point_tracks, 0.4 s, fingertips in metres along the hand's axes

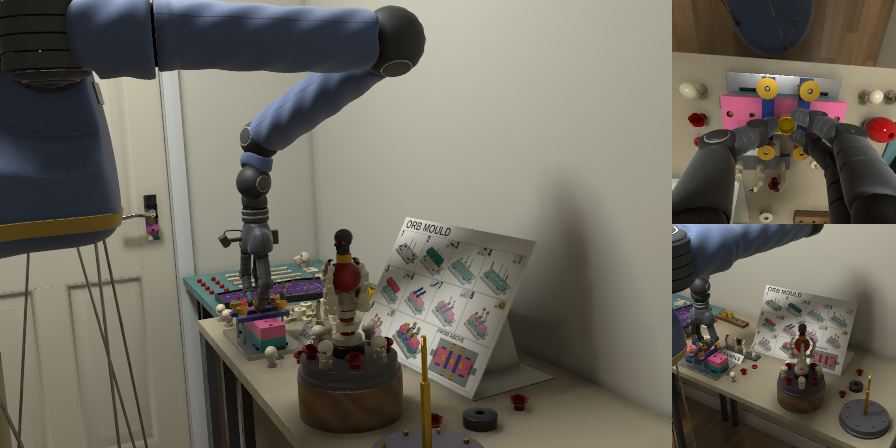R -173 167 1608, 3 98 19, -39 -16 91, 13, tips 0 -18 176, 15 18 178, -15 17 178. Base. Camera 505, -5 -99 -15
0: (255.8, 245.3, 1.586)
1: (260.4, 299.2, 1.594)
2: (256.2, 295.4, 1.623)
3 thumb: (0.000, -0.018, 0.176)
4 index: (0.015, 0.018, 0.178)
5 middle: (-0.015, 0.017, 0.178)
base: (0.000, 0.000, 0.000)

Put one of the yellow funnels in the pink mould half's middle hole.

0: (256.2, 247.7, 1.586)
1: (259.9, 300.8, 1.600)
2: (257.4, 298.5, 1.618)
3 thumb: (0.000, -0.009, 0.172)
4 index: (0.015, 0.011, 0.175)
5 middle: (-0.015, 0.010, 0.176)
